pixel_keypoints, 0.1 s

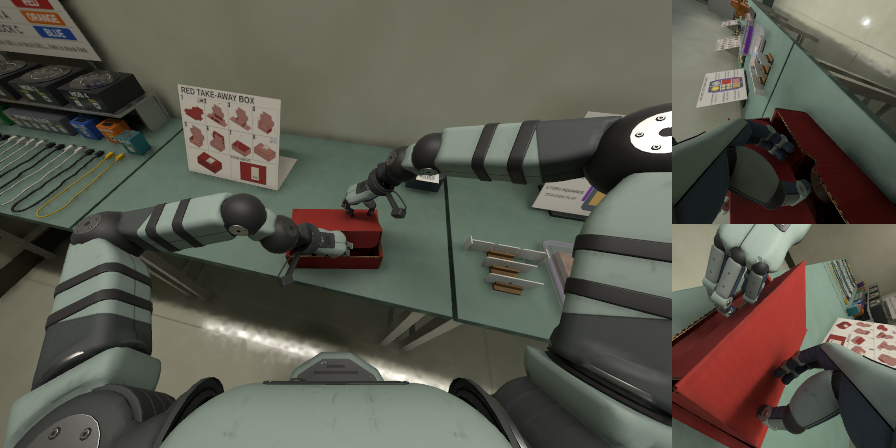R 66 -31 614, 15 48 86, -97 -8 21, 35, tips 12 15 104, 19 62 106, 5 64 105, -8 34 56. L -8 69 577, -1 24 97, -100 3 -2, 35, tips 13 -16 104, 20 -63 105, 5 -63 105, -9 -34 55. Base. Head 0 54. Camera 1430, 0 -59 -81

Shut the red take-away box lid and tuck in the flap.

R520446513535487508512485511t500500500i503501499r500500500 L496528504483539503507538503t500500500i500500500m500500500r500500500 B500500500
